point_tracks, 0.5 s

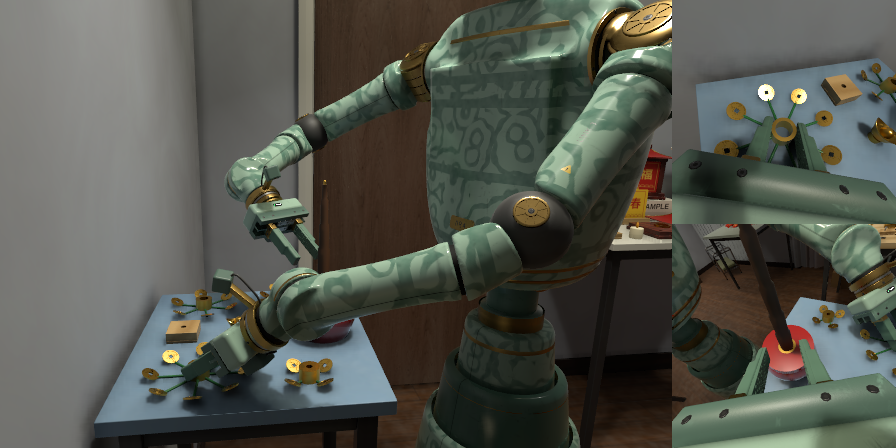R -56 54 858, 58 67 -46, -71 15 -68, 41. L -198 205 701, -76 50 42, 37 -20 91, 30. Base. Camera 383, 2 -97 -23
0: (268.7, 208.6, 0.913)
1: (316.0, 249.9, 0.878)
2: (290.2, 256.4, 0.837)
10: (255.7, 330.5, 0.651)
11: (209.5, 356.0, 0.724)
12: (187.8, 372.0, 0.679)
base: (0.000, 0.000, 0.000)

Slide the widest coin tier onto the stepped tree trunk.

0: (263.7, 204.5, 0.929)
1: (307.3, 246.4, 0.888)
2: (277.8, 252.5, 0.849)
10: (258.0, 311.4, 0.646)
11: (211.4, 339.3, 0.718)
12: (191.2, 352.6, 0.678)
